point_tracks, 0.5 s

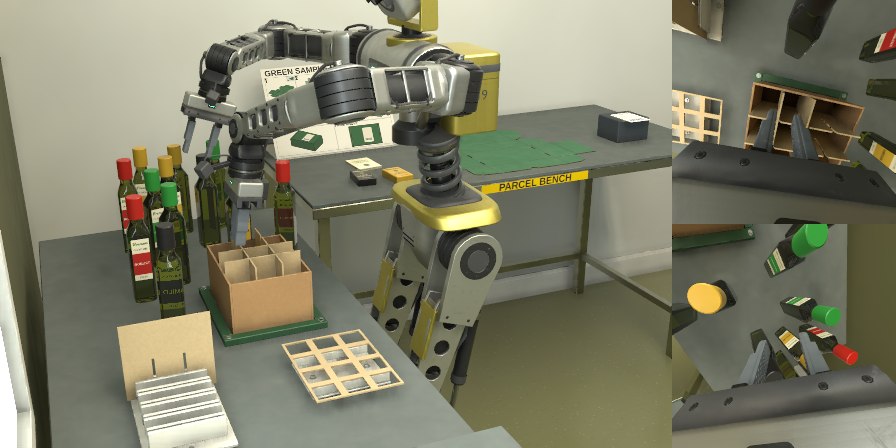R -312 -168 1886, -29 93 23, -89 -18 -41, 42. L -186 23 1590, -13 95 29, -33 -32 89, 22. Base. Camera 1522, -3 -94 -35
0: (210.5, 97.4, 1.859)
1: (209.8, 151.7, 1.899)
2: (183.2, 145.6, 1.873)
10: (243.5, 174.3, 1.555)
11: (234.8, 231.6, 1.609)
12: (239.9, 239.0, 1.571)
base: (0.000, 0.000, 0.000)

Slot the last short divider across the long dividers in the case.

0: (210.3, 97.4, 1.859)
1: (209.6, 151.7, 1.899)
2: (183.0, 145.6, 1.873)
10: (209.7, 192.8, 1.452)
11: (201.6, 253.7, 1.504)
12: (206.2, 261.9, 1.467)
